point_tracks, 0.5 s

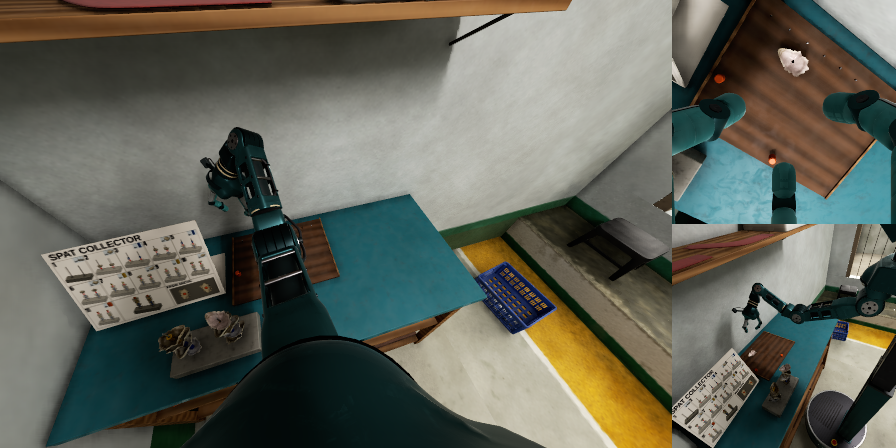R -312 -61 714, -14 48 87, 92 -26 29, 60, tips 0 -38 153, 33 19 153, -33 19 152. Base. Camera 827, 0 -64 -77
0: (226.4, 179.5, 0.610)
1: (223.7, 206.8, 0.702)
2: (250.1, 200.9, 0.725)
3: (0.000, -0.038, 0.153)
4: (0.033, 0.019, 0.153)
5: (-0.033, 0.019, 0.152)
base: (0.000, 0.000, 0.000)

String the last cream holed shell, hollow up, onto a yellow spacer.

0: (228.9, 162.6, 0.649)
1: (231.0, 188.4, 0.753)
2: (251.6, 195.3, 0.738)
3: (0.000, -0.039, 0.153)
4: (0.034, 0.019, 0.153)
